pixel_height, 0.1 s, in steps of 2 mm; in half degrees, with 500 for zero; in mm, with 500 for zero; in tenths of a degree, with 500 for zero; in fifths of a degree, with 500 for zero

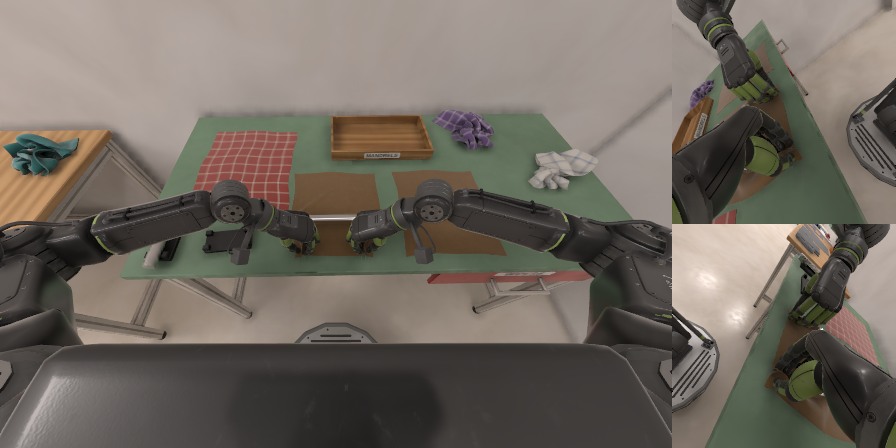R 70 523 251, -3 100 0, -100 -3 9, 10, tips 15 31 124, 21 55 126, 4 56 126, -12 56 122, -28 58 109. L -84 523 249, 2 100 0, -100 2 -10, 9, tips 15 -33 124, 21 -56 126, 4 -56 125, -13 -57 122, -27 -60 109. Base. Head 0 58. Camera 1388, 0 85 53, 100 0 0

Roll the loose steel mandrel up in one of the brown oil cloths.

R361248432500500500490t500505500i500493499m500494500r500494500l501495500 L303249432500500500491t500495500i500507499m500505500r500505500l500506500 B500500500 E500500
